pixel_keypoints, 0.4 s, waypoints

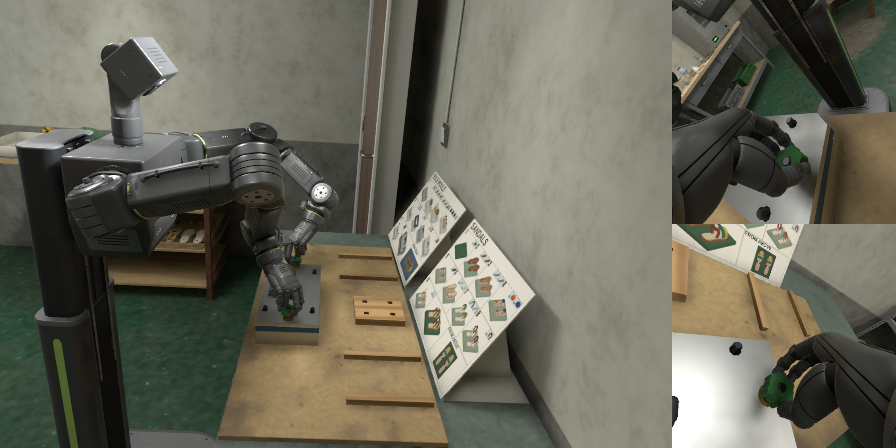R -113 202 1173, -5 93 36, 73 28 -63, 18, tips 0 25 102, 22 55 105, 3 57 105, -8 36 47, -18 35 43. L -117 104 1428, -5 93 35, 68 -22 70, 17, tips 25 -25 103, 21 -56 105, 3 -54 105, -8 -36 47, -18 -35 43. Base. Camera 714, 6 -93 -36

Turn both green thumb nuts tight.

R453556500446618502457629498t500497500i500503500m499503500r500500500l500500500 L460493500465547503452554499t499504501i500497500m500497500r500500500l500500500 B500500500
